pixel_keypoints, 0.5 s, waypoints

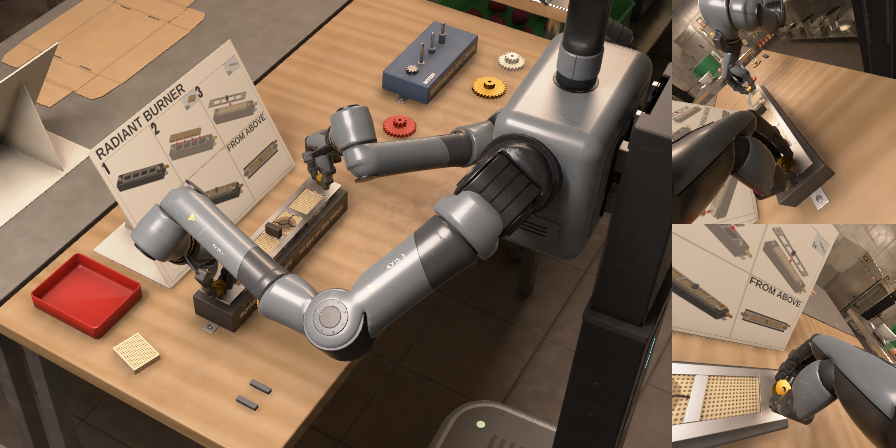R -28 -93 2101, 0 72 69, -42 -63 66, 18, tips 18 27 123, 25 61 124, 6 62 124, -13 40 62. L -205 108 1888, 0 73 69, -62 54 -57, 17, tips 16 -28 123, 25 -60 124, 6 -63 124, -13 -41 60. Camera 2277, 0 -73 -69

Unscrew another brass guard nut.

R485358499492430504480428494t500514496i499493498m500492497r500500497 L378515501384595502381581499t501484495i499508497m500508497r500499497
